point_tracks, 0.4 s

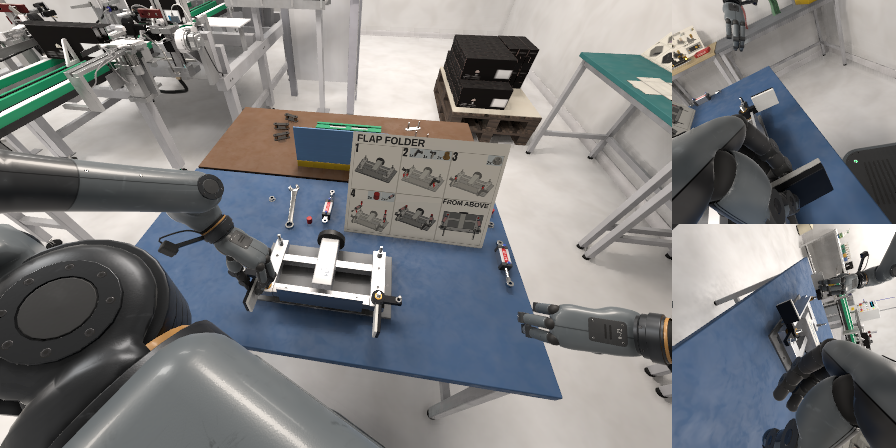R 387 191 500, 9 19 98, -99 -11 11, 28, tips 17 24 123, 26 70 125, 6 69 124, -13 41 67. L -182 137 589, -3 82 58, -99 -11 10, 6, tips 16 -36 123, 25 -58 124, 6 -58 124, -13 -42 57. Base. Head 31 49. Camera 659, 0 -66 -76
0: (596.8, 340.0, 0.383)
1: (554.8, 326.4, 0.498)
2: (527.2, 322.5, 0.503)
3: (0.017, 0.024, 0.123)
4: (0.026, 0.070, 0.125)
5: (0.006, 0.069, 0.124)
6: (-0.013, 0.041, 0.067)
10: (244.1, 243.3, 0.520)
11: (247.3, 284.4, 0.590)
12: (258.6, 286.0, 0.588)
13: (0.016, -0.036, 0.123)
14: (0.025, -0.058, 0.124)
15: (0.006, -0.058, 0.124)
16: (-0.013, -0.042, 0.057)
base: (0.000, 0.000, 0.000)
head: (0.542, 0.856)

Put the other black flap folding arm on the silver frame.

0: (596.7, 339.8, 0.383)
1: (554.8, 326.3, 0.498)
2: (527.1, 322.4, 0.503)
3: (0.017, 0.024, 0.124)
10: (243.5, 248.8, 0.530)
11: (249.6, 288.4, 0.601)
12: (258.1, 289.5, 0.599)
13: (0.024, -0.079, 0.097)
14: (0.023, -0.034, 0.112)
15: (0.006, -0.035, 0.110)
16: (-0.013, -0.041, 0.057)
